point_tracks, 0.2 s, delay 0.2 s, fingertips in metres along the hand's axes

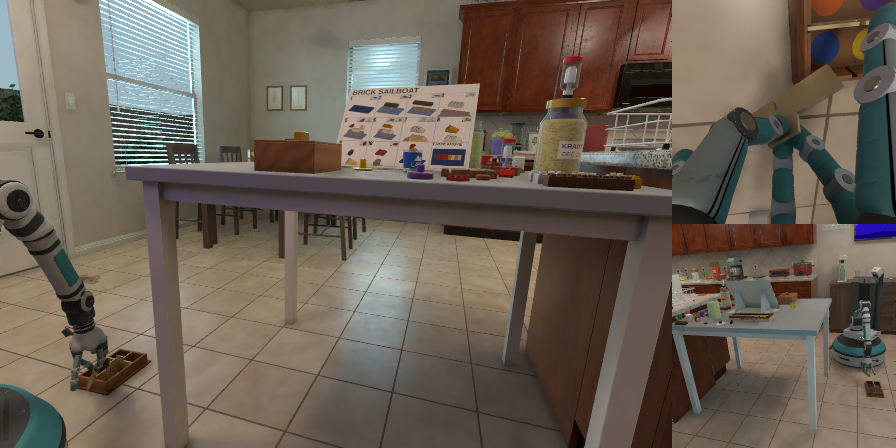R -838 495 1185, 1 96 29, 95 -10 29, 0, tips 0 -7 145, 96 -31 143, 5 6 147, -6 6 147, -92 -30 144. Base. Camera 888, 3 -98 -21
0: (86.0, 335.8, 1.151)
1: (90.4, 366.2, 1.182)
2: (97.1, 365.0, 1.188)
3 thumb: (0.000, -0.007, 0.145)
4 index: (0.096, -0.031, 0.143)
5 middle: (0.005, 0.006, 0.147)
6 ring: (-0.006, 0.006, 0.147)
7 little: (-0.092, -0.030, 0.144)
base: (0.000, 0.000, 0.000)

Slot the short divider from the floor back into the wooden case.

0: (88.0, 330.9, 1.199)
1: (92.2, 360.9, 1.230)
2: (105.4, 354.2, 1.258)
3 thumb: (-0.001, 0.017, 0.127)
4 index: (0.099, -0.033, 0.140)
5 middle: (-0.014, -0.018, 0.123)
6 ring: (0.011, -0.014, 0.128)
